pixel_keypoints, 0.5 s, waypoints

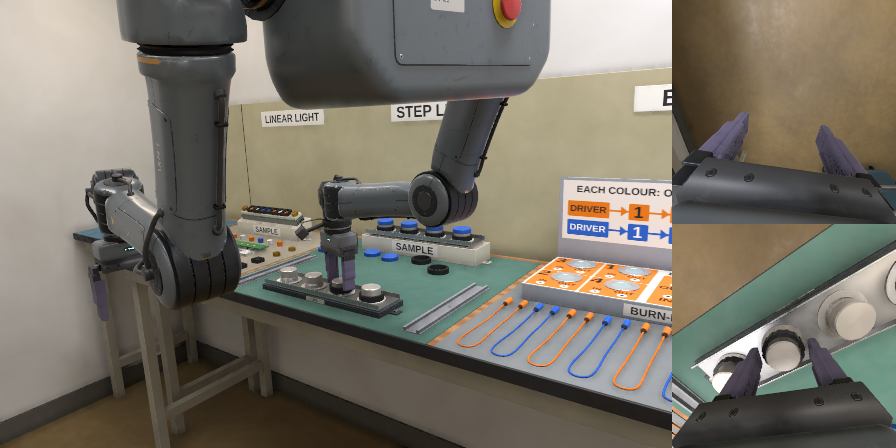R 12 137 1266, 7 98 21, -49 -15 86, 65. L -363 144 946, 6 98 21, -77 18 -61, 94. Base. Camera 450, -6 -98 -21

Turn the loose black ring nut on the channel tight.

R501511500521581532486586468 L288522500 B500500500
